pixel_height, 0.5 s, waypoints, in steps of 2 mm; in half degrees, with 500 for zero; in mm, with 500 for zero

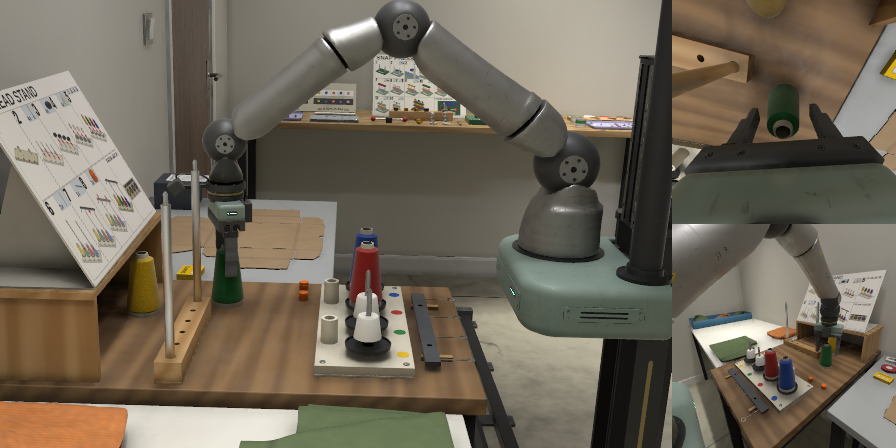R -186 476 1438, 0 100 -1, -31 1 95, 72. Camera 1353, 1 27 96, 100 -2 0

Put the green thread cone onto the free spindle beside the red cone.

R226263437500500500467
